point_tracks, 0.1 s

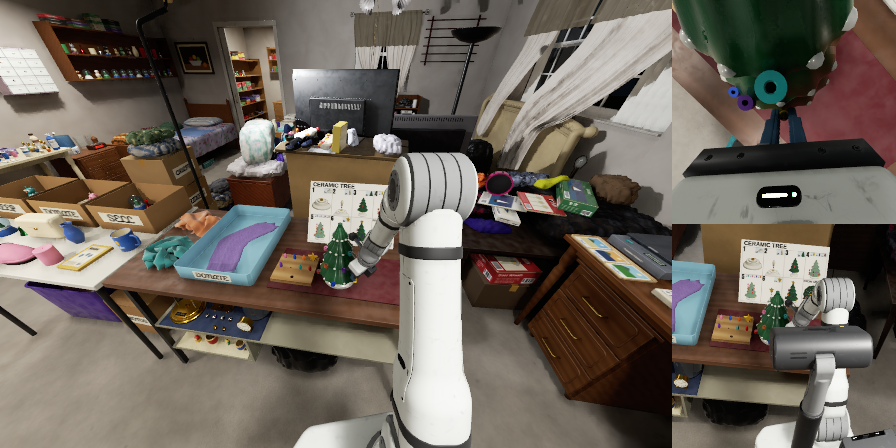R 73 194 833, -23 63 74, 75 -38 55, 12. Camera 715, 0 -82 -57
0: (365.1, 258.6, 0.744)
1: (351.5, 277.2, 0.824)
2: (357.5, 273.0, 0.841)

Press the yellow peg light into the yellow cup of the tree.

0: (364.9, 259.8, 0.747)
1: (352.5, 277.5, 0.831)
2: (356.3, 274.8, 0.842)
